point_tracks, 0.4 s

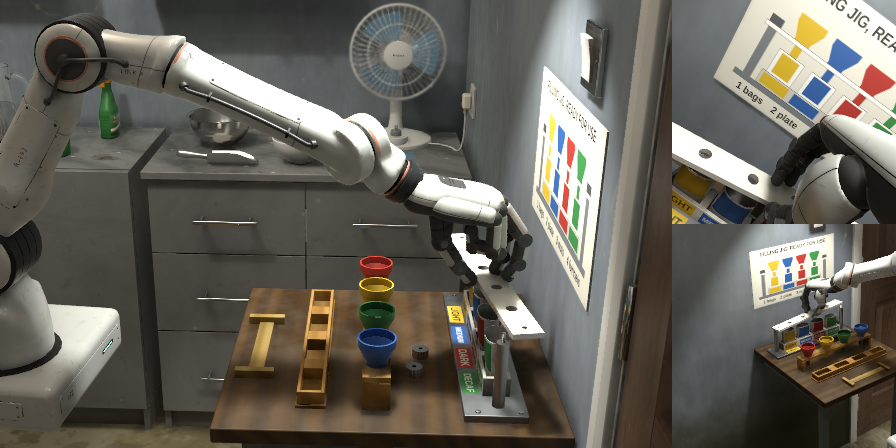R 229 72 1366, 30 88 38, 95 -29 -9, 27, tips 23 42 176, 32 83 175, 9 97 179, -15 61 79, -31 59 72. Base. Camera 694, 1 -94 -35
0: (465.5, 200.7, 1.320)
1: (469.7, 274.3, 1.368)
2: (499.3, 265.7, 1.364)
3: (0.023, 0.042, 0.176)
4: (0.032, 0.083, 0.175)
5: (0.009, 0.097, 0.179)
6: (-0.015, 0.061, 0.079)
7: (-0.031, 0.059, 0.072)
base: (0.000, 0.000, 0.000)

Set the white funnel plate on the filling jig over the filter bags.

0: (464.7, 202.2, 1.321)
1: (472.8, 274.6, 1.367)
2: (494.9, 268.3, 1.364)
3: (0.023, 0.049, 0.175)
4: (0.032, 0.088, 0.177)
5: (0.009, 0.085, 0.174)
